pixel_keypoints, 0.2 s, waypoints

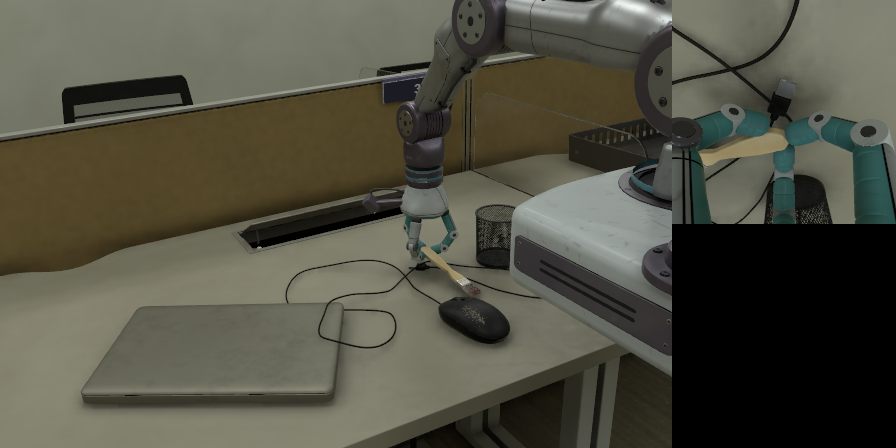R 148 51 1092, 6 92 39, 50 -36 79, 13, tips 0 -18 112, 7 4 108, -12 7 111. Camera 500, -6 -92 -38

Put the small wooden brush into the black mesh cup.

R586425492584531497589524488t500507496i496497497m510494494
